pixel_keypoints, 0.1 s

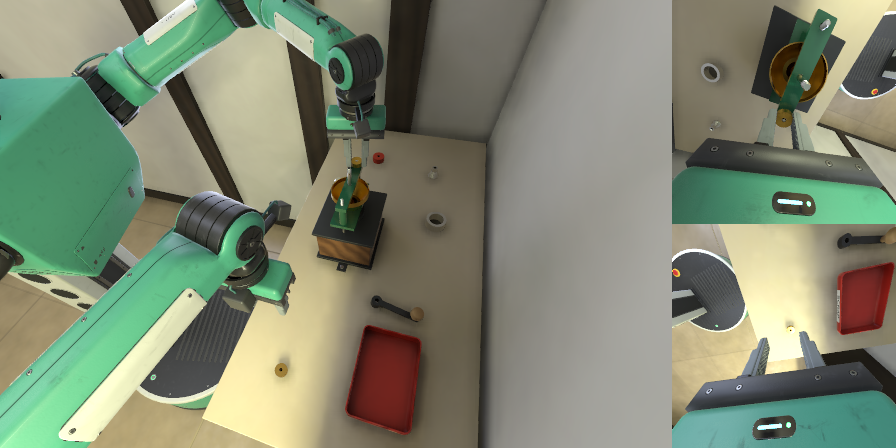R -113 130 504, 6 60 80, 95 20 -23, 45. L 45 -141 668, 6 61 79, -99 -5 11, 22. Base. Camera 1474, -6 -60 -80

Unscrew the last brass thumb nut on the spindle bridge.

R410563500414608500449622500 L520329499508407489531398510 B500500500
